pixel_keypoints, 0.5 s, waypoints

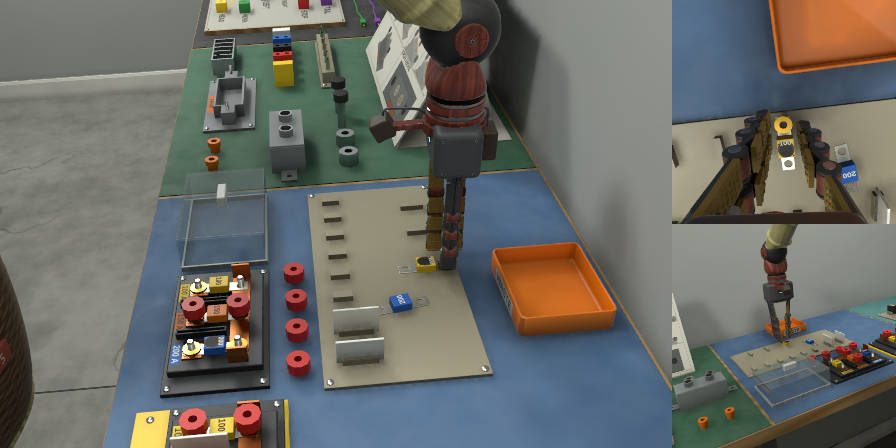R 137 26 899, 4 81 58, 0 58 -82, 26. Camera 583, -4 -82 -57

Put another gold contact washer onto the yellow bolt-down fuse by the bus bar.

R613419513606526511611559511
